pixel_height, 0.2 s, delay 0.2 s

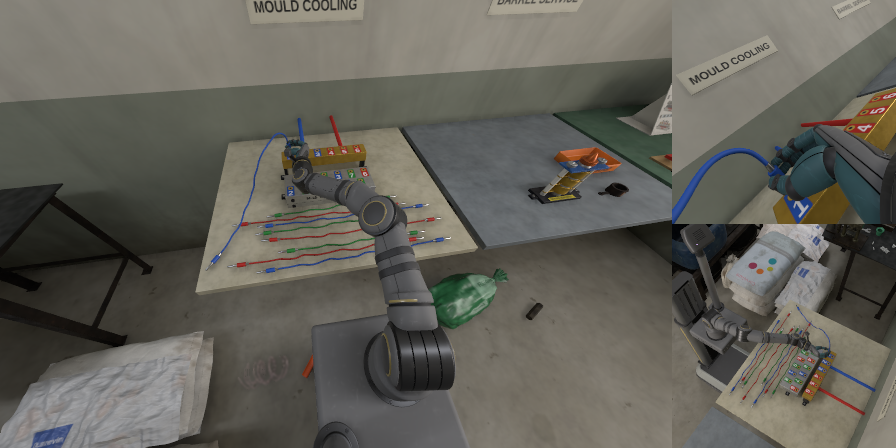R -172 468 747, -75 9 65, 65 -5 76, 8, tips 10 28 104, 20 48 106, 5 49 105. Base. Head -9 52. Camera 635, 0 78 62, 100 0 0

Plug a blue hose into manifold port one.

R289144167500500500492t506525490i497487495m499489495 B500500500
